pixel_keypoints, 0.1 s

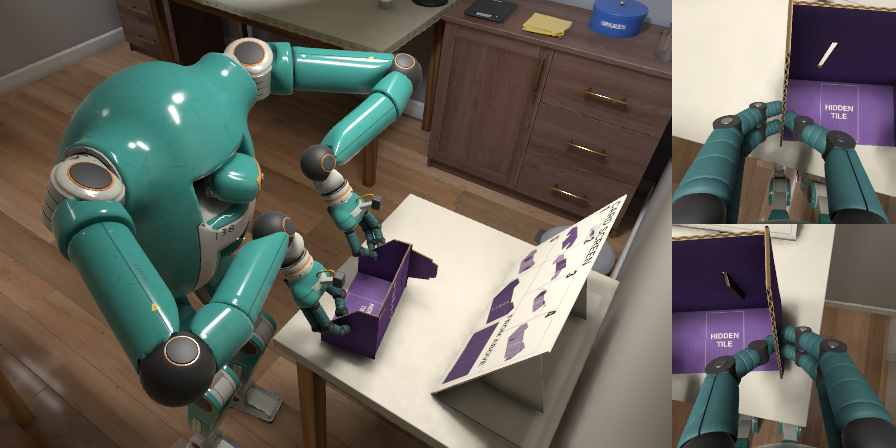R 8 192 1031, 49 76 43, -39 63 -67, 0, tips 0 -13 144, 12 1 145, -12 1 145. L 80 60 1169, 48 76 43, -38 63 -68, 0, tips 0 6 143, 12 -8 146, -12 -8 145. Base. Camera 1713, 0 -74 -68

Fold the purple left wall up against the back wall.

R472586506505648507501660507t500499500i500501500m500501500 L511479501536548502539539502t500485492i500515492m500515494 B500500500
